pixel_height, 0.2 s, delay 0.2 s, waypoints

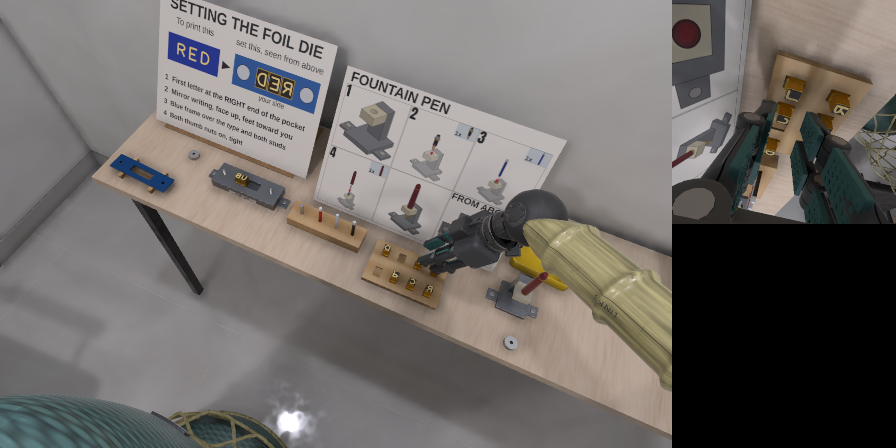R 232 724 361, -39 91 17, -40 0 -92, 26. Base. Camera 801, 4 86 51, 100 -5 0

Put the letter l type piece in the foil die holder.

R435255074500499500500 B500500500
